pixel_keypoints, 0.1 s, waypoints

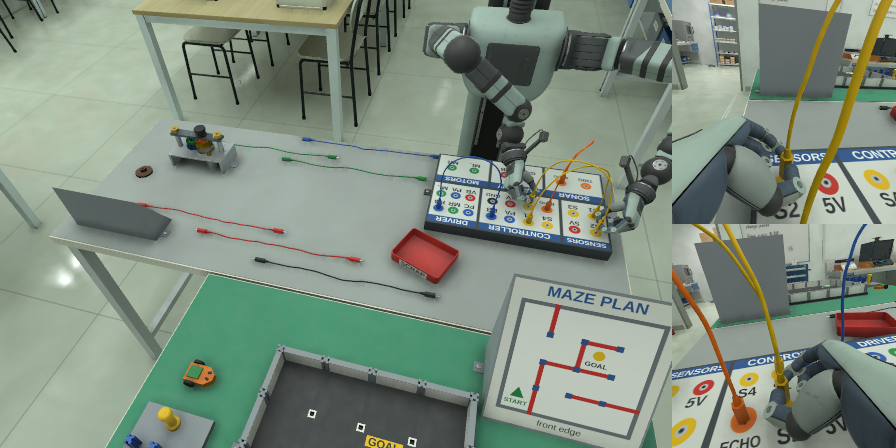R 525 -62 1203, 59 81 -2, -72 51 -47, 2, tips 15 28 90, 15 48 91, 5 38 53, -9 35 47. L 654 6 1132, -77 44 46, 3 -69 72, 3, tips 16 -28 90, 16 -48 91, 6 -38 53, -9 -36 46. Base. Camera 925, -5 -68 -73

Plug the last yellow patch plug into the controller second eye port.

R667411503696463501693467504t500507497i501493496m500500500r500500500 L809471502757501500759507505t501494497i501506497m500500500r500501501 B500500500
